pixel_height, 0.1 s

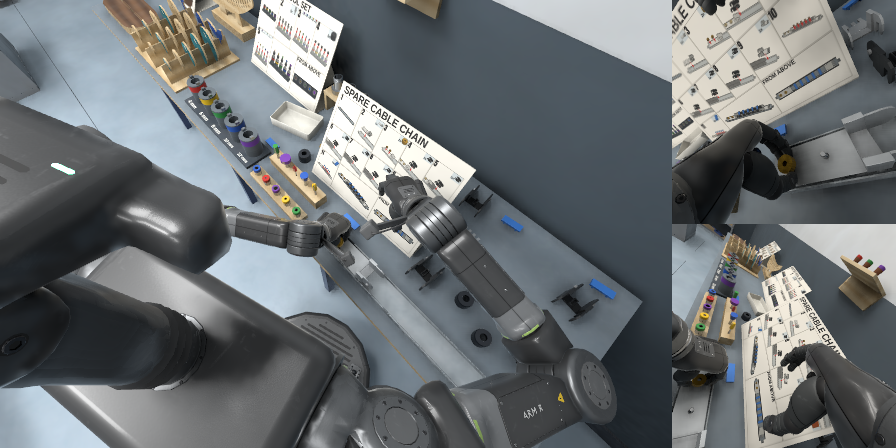R 104 609 356, -3 98 17, -18 -17 97, 76, tips 15 1 124, 24 92 126, 7 92 125, -10 41 66, -22 39 60. L -19 788 358, 0 100 0, -55 0 -83, 23, tips 15 -26 125, 23 -64 126, 6 -65 125, -10 -40 66, -21 -39 60. Base. Camera 817, -3 88 46, 100 3 0

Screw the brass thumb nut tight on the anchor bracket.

R390208208500500500501t500500500i500500500m500500500l500500500 L338241028500502500485t500498499i500504500m500504500r500500499l500500500 B500500500
